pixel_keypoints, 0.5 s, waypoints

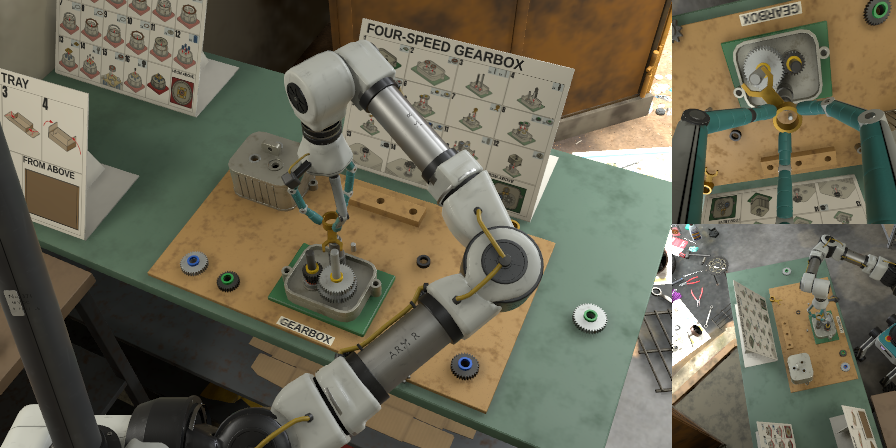R -6 -7 1291, 7 64 77, -38 -69 61, 26, tips 0 -16 198, 19 11 199, -18 11 199. Base. Camera 1157, -7 -64 -77

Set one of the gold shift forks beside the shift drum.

R494444523502524525495504518t500515495i474487489m525488491 B500500500
